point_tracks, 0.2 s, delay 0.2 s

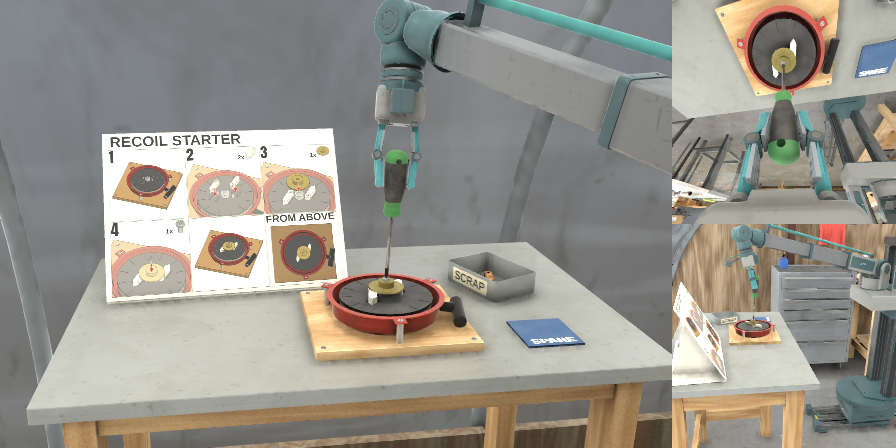R 89 -69 1048, -7 100 3, 100 7 -1, 32. Camera 1341, 1 -96 -29
0: (399.6, 96.6, 1.044)
1: (376.8, 175.8, 1.048)
2: (411.4, 178.1, 1.047)

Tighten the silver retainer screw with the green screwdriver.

0: (402.8, 101.7, 1.053)
1: (383.4, 179.5, 1.060)
2: (395.9, 181.2, 1.052)
